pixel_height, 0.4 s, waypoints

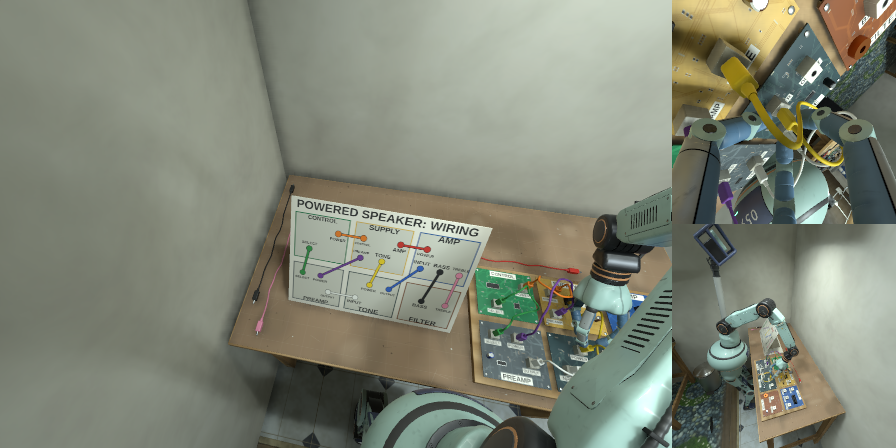R 571 682 130, 1 78 -63, 0 -63 -78, 27, tips 0 -22 147, 19 11 147, -18 11 147. Base. Camera 754, 0 84 54, 100 0 0

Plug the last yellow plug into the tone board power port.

R619301188513496502499t500500500i500499500m500499500 B500500500
